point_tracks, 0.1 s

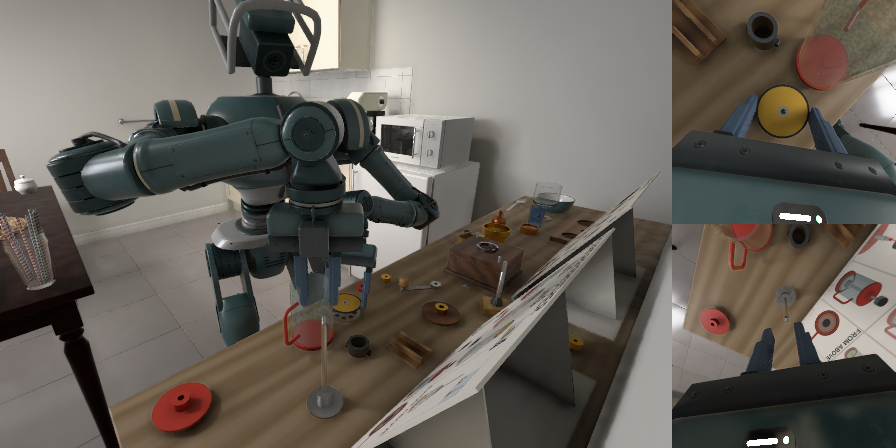R -22 93 435, 1 93 37, 100 0 -4, 28. L 20 162 706, -12 98 -14, -97 -9 22, 69. Base. Camera 446, 0 -93 -37
0: (315.2, 207.2, 0.390)
1: (300.0, 292.8, 0.436)
2: (336.2, 293.2, 0.434)
10: (350.5, 242.9, 0.723)
11: (324.2, 295.4, 0.716)
12: (364.7, 301.1, 0.696)
base: (0.000, 0.000, 0.000)

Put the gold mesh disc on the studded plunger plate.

10: (350.5, 243.5, 0.723)
11: (324.9, 296.1, 0.717)
12: (364.0, 301.6, 0.697)
